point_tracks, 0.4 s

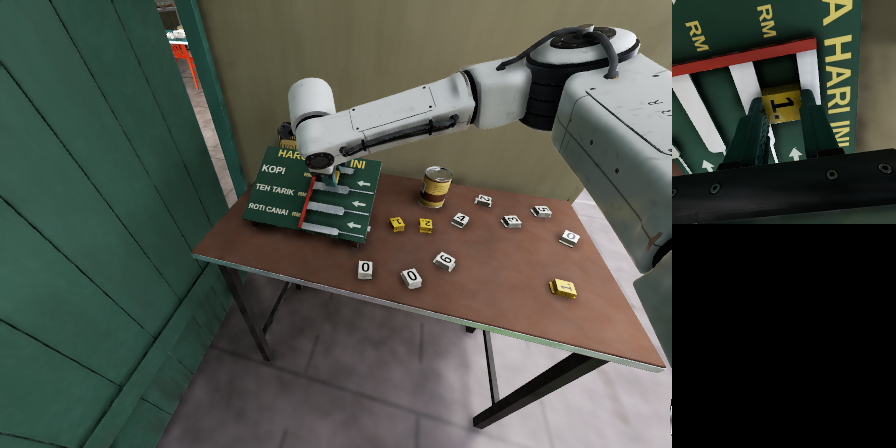R -8 -120 647, 14 31 94, 24 -93 27, 31. Base. Head -49 43. Camera 477, 0 -73 -68
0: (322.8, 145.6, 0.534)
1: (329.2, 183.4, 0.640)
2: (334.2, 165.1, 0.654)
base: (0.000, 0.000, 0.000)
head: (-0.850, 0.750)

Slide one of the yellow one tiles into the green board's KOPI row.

0: (309.9, 143.7, 0.539)
1: (318.7, 179.7, 0.646)
2: (322.9, 165.0, 0.657)
head: (-0.848, 0.751)
